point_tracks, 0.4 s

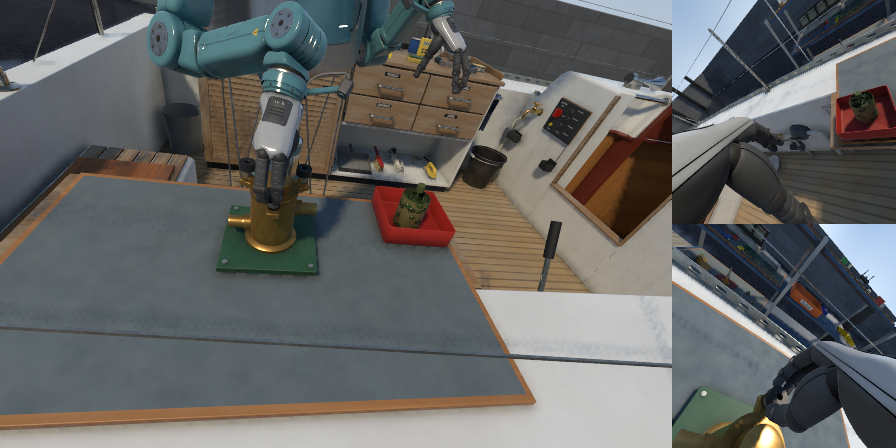R -96 -53 491, -19 75 63, -17 61 -78, 21, tips 15 29 124, 24 65 125, 6 65 125. L 259 -369 805, -19 75 63, -73 -54 43, 96, tips 15 12 123, 21 -106 124, 4 -106 125. Base. Camera 464, 19 -75 -63
0: (279.7, 115.2, 0.415)
1: (277.9, 182.8, 0.507)
2: (269.6, 196.3, 0.475)
3: (0.015, 0.029, 0.124)
4: (0.024, 0.065, 0.125)
5: (0.006, 0.065, 0.125)
10: (455.6, 26.1, 0.729)
11: (416.6, 72.3, 0.829)
12: (455.7, 87.7, 0.780)
13: (0.015, 0.012, 0.123)
14: (0.021, -0.106, 0.124)
15: (0.004, -0.106, 0.125)
base: (0.000, 0.000, 0.000)

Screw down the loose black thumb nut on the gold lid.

0: (279.6, 116.1, 0.415)
1: (272.5, 181.7, 0.508)
2: (275.0, 199.6, 0.473)
3: (0.015, 0.024, 0.124)
4: (0.024, 0.069, 0.125)
5: (0.006, 0.069, 0.125)
10: (455.4, 25.9, 0.729)
11: (416.5, 72.2, 0.829)
12: (455.5, 87.5, 0.780)
